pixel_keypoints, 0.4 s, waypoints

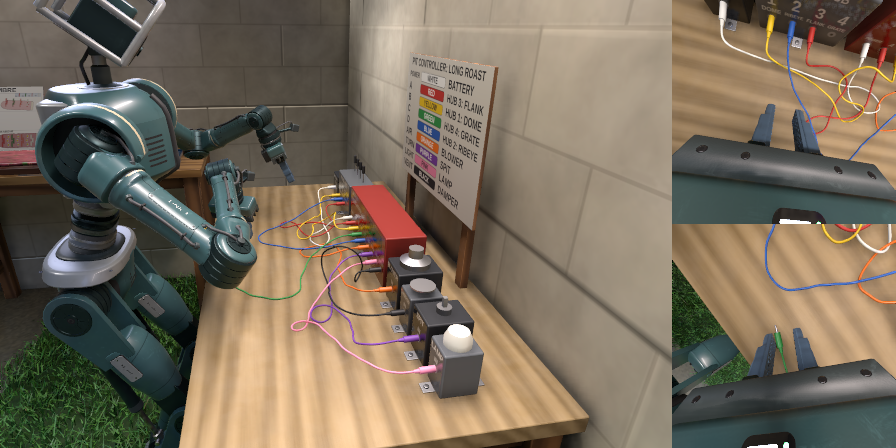R -248 23 1218, 9 67 73, 97 11 -22, 26. L -148 -151 1467, 40 81 42, 17 39 -91, 26. Base. Camera 579, 1 -92 -40

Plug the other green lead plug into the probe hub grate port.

R389471502392516502409519502 L436379500 B500500500
